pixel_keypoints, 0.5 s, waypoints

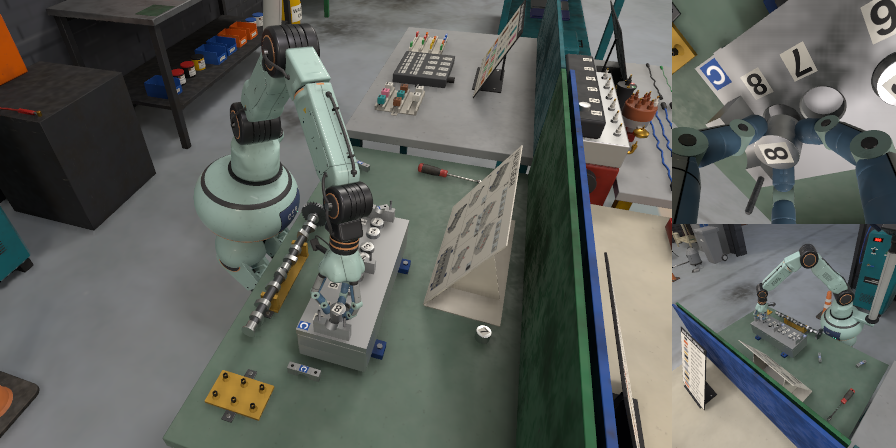R 5 180 992, -7 88 47, 98 -3 20, 29, tips 0 -23 147, 15 9 146, -23 13 146. Base. Camera 945, -2 -75 -66

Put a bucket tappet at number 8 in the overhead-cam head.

R504557503493626504508625501t500509496i491495495m512491494 B500500500
